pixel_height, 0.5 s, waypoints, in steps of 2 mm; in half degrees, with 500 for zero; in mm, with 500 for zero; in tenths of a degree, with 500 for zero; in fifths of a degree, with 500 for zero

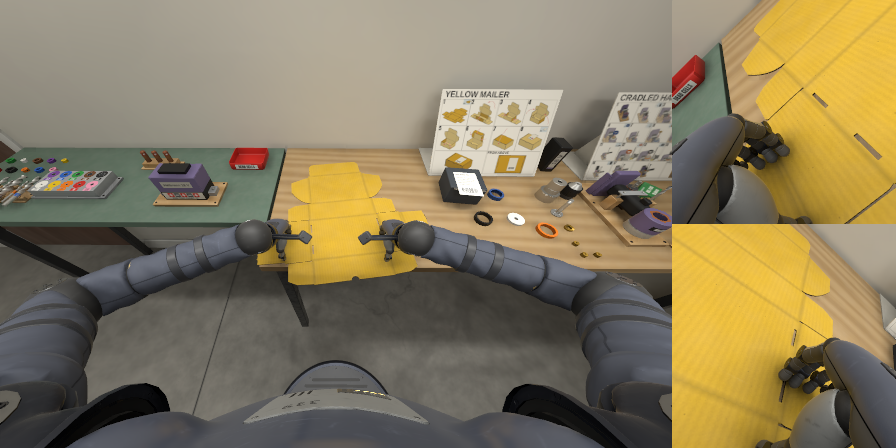R 149 576 363, 0 100 -1, 0 1 100, 62, tips 15 8 124, 21 85 125, 6 85 125, -12 87 122, -28 88 109. L -154 576 366, 0 100 -1, -1 -1 -100, 64, tips 15 -8 125, 21 -85 125, 4 -88 126, -12 -87 121, -28 -88 109. Base. Head 0 52. Camera 1454, 0 79 62, 100 0 0

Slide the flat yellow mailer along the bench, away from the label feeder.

R388239449498500500506t500497500i500503500m498504500r500502500l500502500 L283240448498500500504t500503500i500497500m500500500r500497500l500497499 B500500500
